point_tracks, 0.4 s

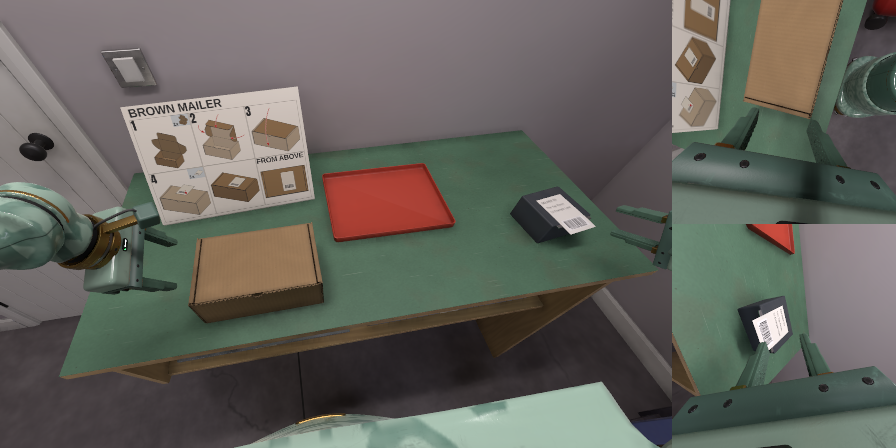R 592 -4 612, -29 -34 89, -16 -90 -40, 44. L -288 68 507, 22 31 92, 18 92 -35, 68. Base. Camera 635, 0 -63 -78
0: (703.7, 245.1, 0.504)
1: (618.6, 235.0, 0.624)
2: (625.7, 207.0, 0.599)
10: (99.7, 245.4, 0.396)
11: (165.9, 288.2, 0.491)
12: (166.9, 238.5, 0.522)
base: (0.000, 0.000, 0.000)

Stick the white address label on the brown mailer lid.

0: (698.2, 246.9, 0.513)
1: (615.4, 236.5, 0.633)
2: (622.3, 208.9, 0.607)
10: (99.3, 245.6, 0.396)
11: (165.6, 288.3, 0.491)
12: (166.6, 238.6, 0.522)
